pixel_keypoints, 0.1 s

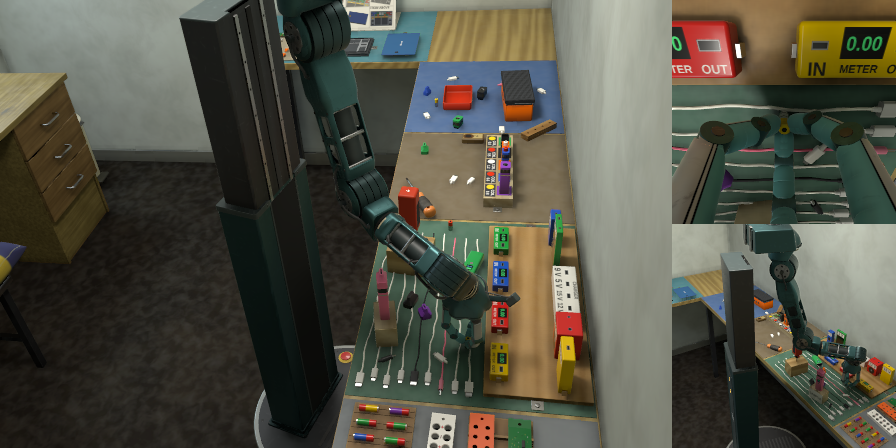R 277 242 1476, 10 79 60, -65 51 -56, 5, tips 0 -12 151, 11 6 152, -7 4 151. Base. Camera 1148, -10 -79 -61

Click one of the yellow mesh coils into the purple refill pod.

R629601496630659495626666497t500514492i481488487m517490487 B500500500
